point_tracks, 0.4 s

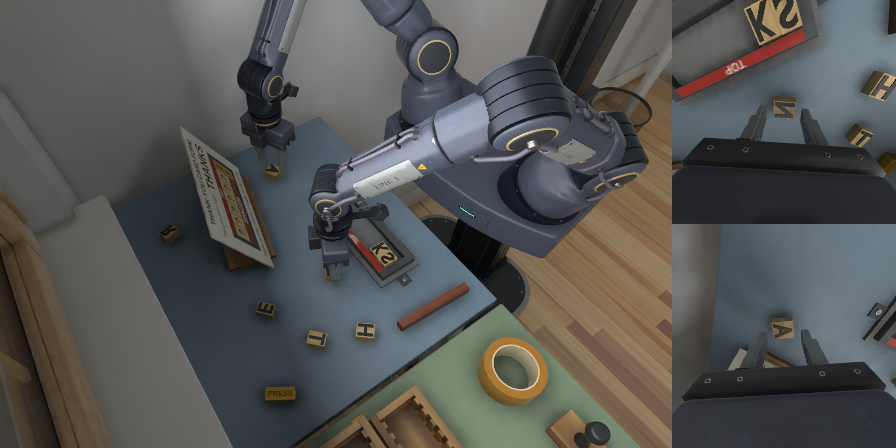R -148 -149 1085, -1 59 81, 86 41 -29, 48. L -6 78 935, 0 59 81, 12 80 -59, 48. Base. Camera 849, 1 -59 -81
0: (265.5, 119.2, 0.988)
1: (259.4, 153.4, 1.095)
2: (283.5, 164.2, 1.076)
10: (331.8, 226.8, 0.838)
11: (333.9, 276.4, 0.915)
12: (330.0, 247.6, 0.955)
base: (0.000, 0.000, 0.000)

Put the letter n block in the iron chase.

0: (265.4, 119.3, 0.988)
1: (259.3, 153.5, 1.095)
2: (283.3, 164.3, 1.076)
10: (331.3, 232.6, 0.852)
11: (332.1, 272.4, 0.941)
12: (330.5, 260.7, 0.957)
